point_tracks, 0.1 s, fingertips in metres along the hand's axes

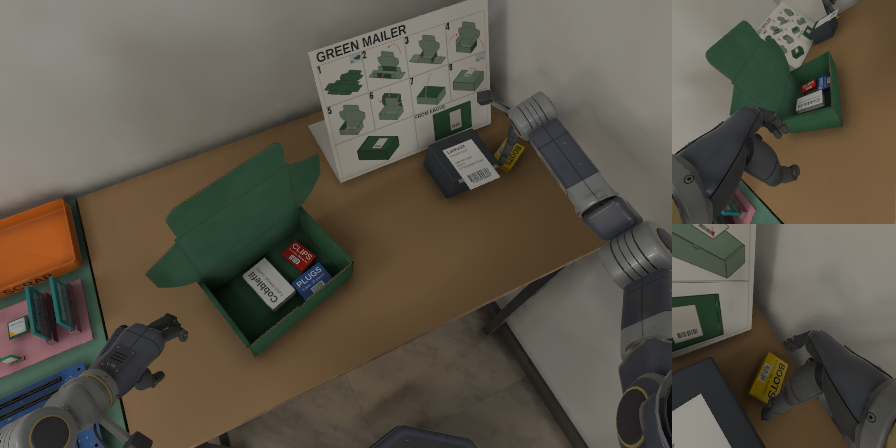R 416 -186 1045, 0 48 88, 60 -70 38, 96, tips 15 -11 123, 24 105 124, 6 106 125, -10 41 66, -22 39 60. L -275 215 732, 7 31 95, -35 90 -26, 53, tips 15 -13 124, 24 -81 125, 6 -81 125, -10 -40 66, -21 -39 60. Base. Camera 883, -1 -47 -88
0: (532.8, 107.3, 0.939)
1: (501.5, 159.5, 1.023)
2: (524.0, 128.0, 1.067)
3 thumb: (0.015, -0.011, 0.123)
4 index: (0.024, 0.105, 0.124)
5 middle: (0.006, 0.106, 0.125)
6 ring: (-0.010, 0.041, 0.066)
7 little: (-0.022, 0.039, 0.060)
10: (129.9, 352.2, 0.618)
11: (156.8, 376.4, 0.723)
12: (176.8, 333.1, 0.742)
13 thumb: (0.015, -0.013, 0.124)
14 index: (0.024, -0.081, 0.125)
15 middle: (0.006, -0.081, 0.125)
16 ring: (-0.010, -0.040, 0.066)
17 little: (-0.021, -0.039, 0.060)
base: (0.000, 0.000, 0.000)

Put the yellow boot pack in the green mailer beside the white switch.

0: (530.8, 110.3, 0.947)
1: (500.2, 161.9, 1.031)
2: (522.4, 130.2, 1.075)
3 thumb: (0.015, -0.012, 0.124)
4 index: (0.024, 0.105, 0.125)
10: (129.5, 352.5, 0.618)
11: (156.5, 376.7, 0.722)
12: (176.7, 333.3, 0.741)
16 ring: (-0.010, -0.040, 0.067)
